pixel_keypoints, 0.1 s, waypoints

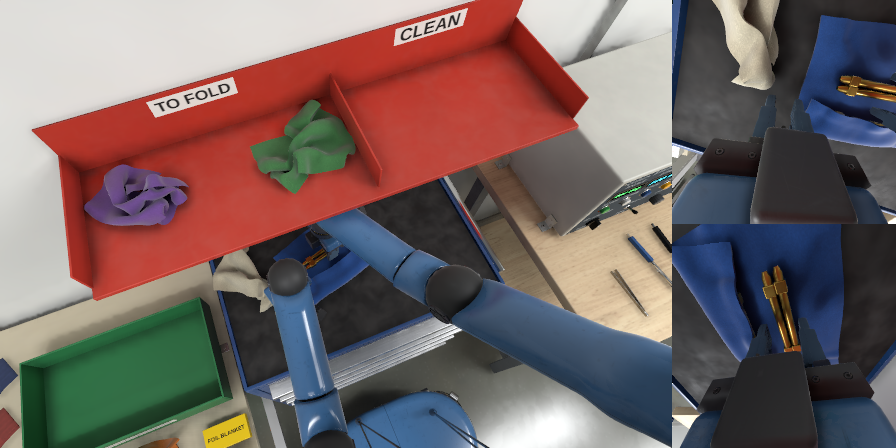R -23 61 1035, 2 44 90, -56 -74 37, 40. L -115 167 973, -11 29 95, 79 -56 26, 24. Base. Camera 991, -2 -44 -90

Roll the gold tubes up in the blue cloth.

R486504501496547501482522501 L451591499
